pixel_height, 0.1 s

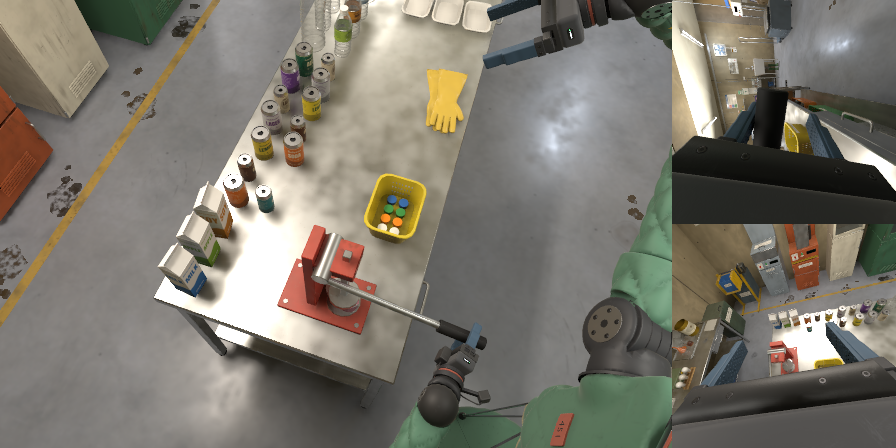R 253 538 605, -82 55 13, 22 10 97, 110. L 343 1191 307, 49 28 82, -33 94 -13, 66. Camera 1410, 1 89 46, 100 -2 0

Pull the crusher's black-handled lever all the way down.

R493034871500500500500 L466333217500500500499
